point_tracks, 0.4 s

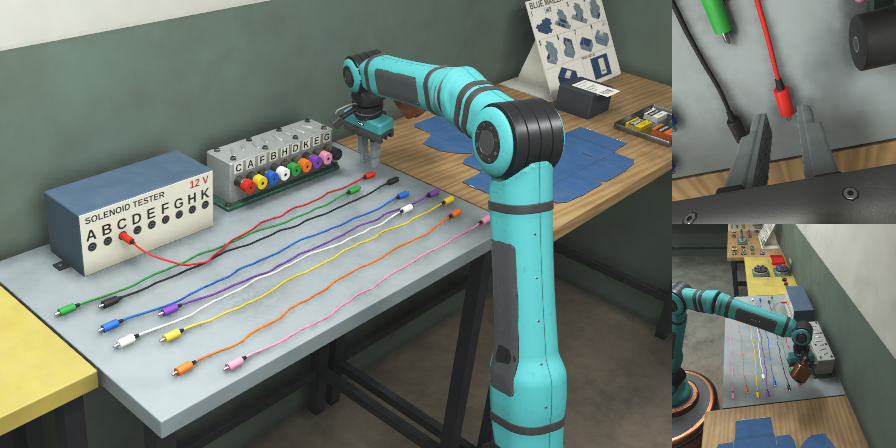R 78 -148 1946, 6 80 59, -72 -38 58, 23. Camera 865, 6 -87 -49
0: (367.0, 113.0, 1.875)
1: (375.7, 161.9, 1.934)
2: (362.0, 155.7, 1.959)

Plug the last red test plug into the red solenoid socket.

0: (366.2, 121.5, 1.885)
1: (374.9, 169.9, 1.944)
2: (361.3, 163.7, 1.969)
